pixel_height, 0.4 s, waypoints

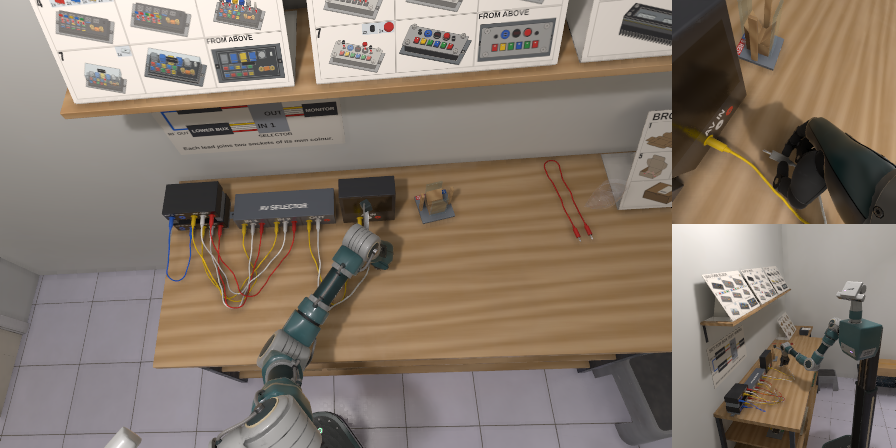R -27 1236 472, -43 88 20, 90 44 1, 1, tips 18 35 106, 19 56 108, 7 45 63, -10 43 56, -22 42 51. Base. Camera 1276, -9 91 42, 100 10 0

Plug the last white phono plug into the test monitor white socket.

R368242028500501500501t501506497i501493496m500500500r500500500l501499501 B500499500
